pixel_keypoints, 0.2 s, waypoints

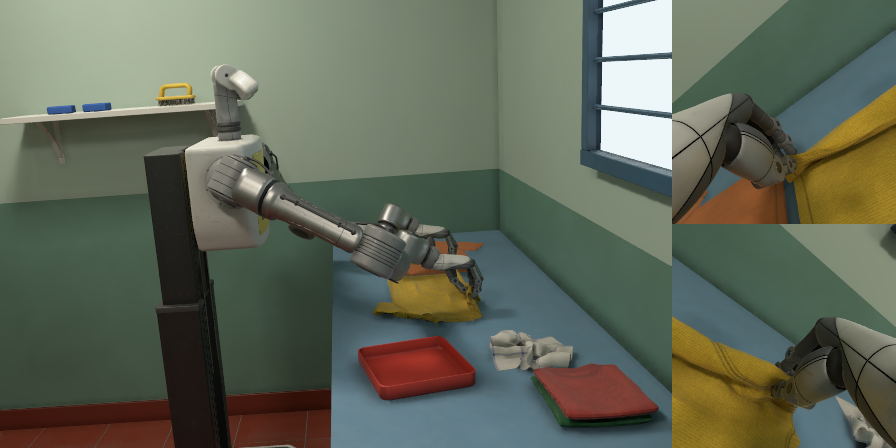R 379 191 1854, 43 88 20, 90 -42 -9, 0, tips 17 43 135, 27 56 136, 7 57 136, -12 52 132. L 369 118 2179, 42 89 19, -91 41 11, 0, tips 18 -45 133, 25 -60 136, 6 -60 135, -11 -55 131. Base. Camera 1482, -7 -97 -22

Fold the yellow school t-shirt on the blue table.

R610549501626606501632601501t502520493i496488495m500494497r500500500 L590510501602559501610554501t501488495i498510496m500504498r500500500 B500500500
